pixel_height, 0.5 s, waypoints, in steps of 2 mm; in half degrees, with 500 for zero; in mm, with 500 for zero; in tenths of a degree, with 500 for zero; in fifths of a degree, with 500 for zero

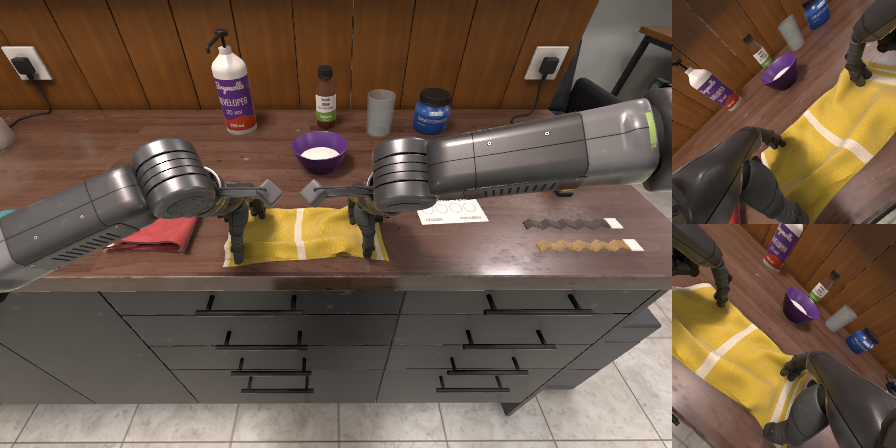R 46 407 395, 1 100 0, -15 1 99, 68, tips 15 5 125, 23 89 126, 6 88 125, -10 40 66, -21 39 59. L -155 408 398, 0 100 1, -11 1 -99, 95, tips 14 7 124, 24 -100 125, 6 -106 125, -10 -40 66, -21 -39 60. Base. Head 0 39. Camera 1333, 0 70 72, 100 0 0

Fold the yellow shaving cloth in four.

R361233461500500500506t500498500i501501499m500507500r500500500l500500499 L248232461500500500453t501471501i499515503m500518501r500500495l501499496 B500499500
